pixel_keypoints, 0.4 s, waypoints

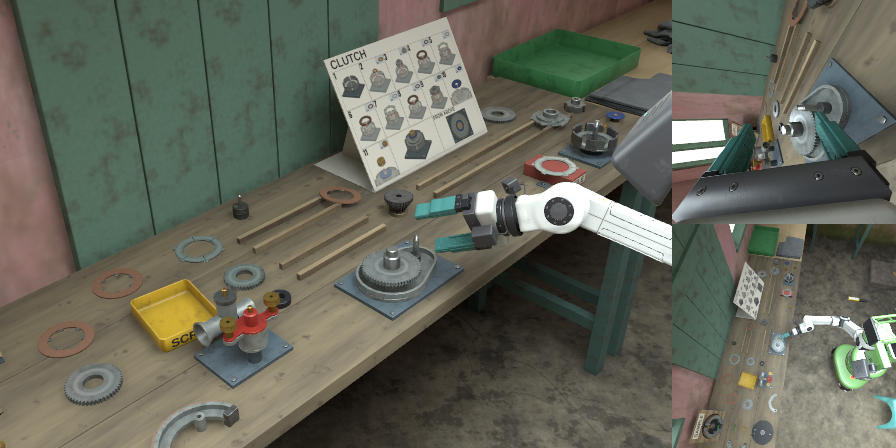R 168 8 1300, -88 15 46, 44 63 64, 83. Base. Camera 1625, -2 -85 -53

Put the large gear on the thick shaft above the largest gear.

R650449518573468520608506526 B500500500
